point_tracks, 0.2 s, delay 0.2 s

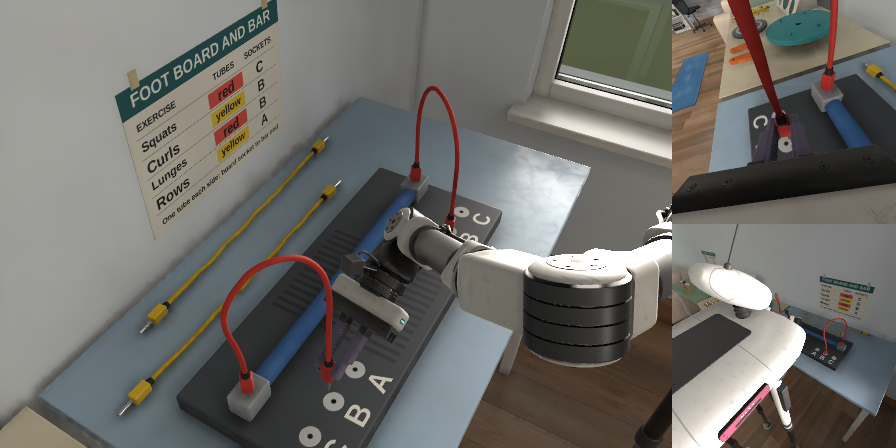R -8 202 877, -53 83 -14, -78 -42 45, 17. Base. Camera 855, 0 -73 -68
0: (373.8, 293.3, 0.894)
1: (339.7, 372.1, 0.869)
2: (319.5, 358.4, 0.885)
base: (0.000, 0.000, 0.000)

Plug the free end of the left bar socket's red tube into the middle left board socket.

0: (378.1, 305.1, 0.900)
1: (339.6, 380.4, 0.880)
2: (328.7, 372.9, 0.889)
